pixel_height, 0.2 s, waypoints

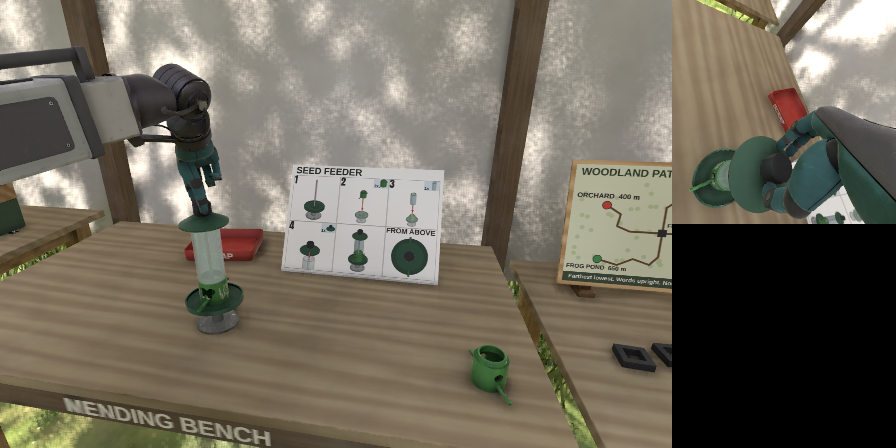R -265 236 715, 17 98 -4, -41 11 90, 44, tips 15 17 121, 24 76 123, 7 76 122, -9 30 73, -17 31 65. Base. Camera 507, 0 36 93, 100 1 0

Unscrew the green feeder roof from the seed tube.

R201203271501553500501t500501500i500500500m500501500r500501503l500501504 B500500500
